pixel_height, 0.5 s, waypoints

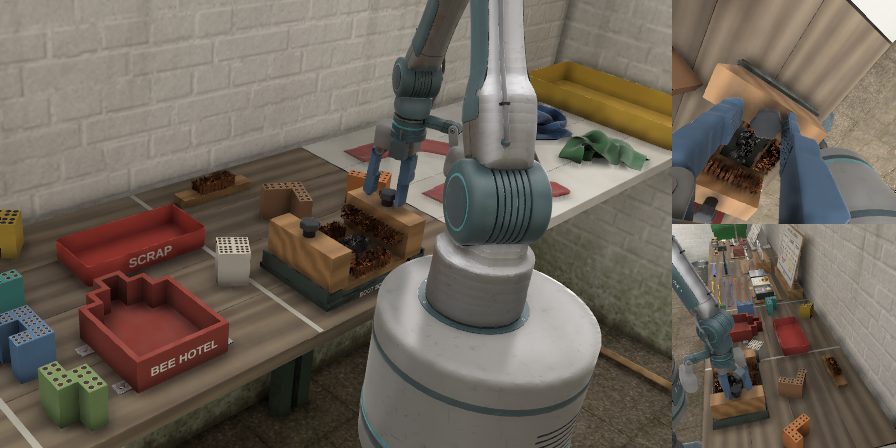R 197 712 1426, 0 100 0, 88 0 -47, 50. Base. Camera 843, 5 48 88, 99 -11 0

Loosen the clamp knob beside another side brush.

R399181169500518500500 B500500500
